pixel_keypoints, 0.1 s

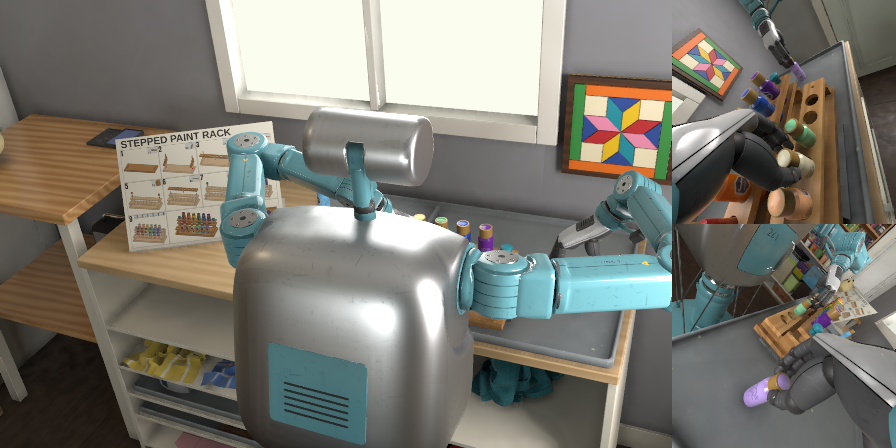R 505 103 1602, 10 84 53, -96 -5 26, 22, tips 15 28 124, 24 64 125, 7 66 125. L 162 82 1664, 8 84 53, -96 21 -18, 25, tips 15 -26 125, 24 -66 125, 6 -67 125. Base. Camera 1082, -10 -84 -53

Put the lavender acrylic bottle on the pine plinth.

R740500500742571501730570499t500508498i500497499m500496499 L570485500561558499584550500t500504500i500497500m500497500 B500500500
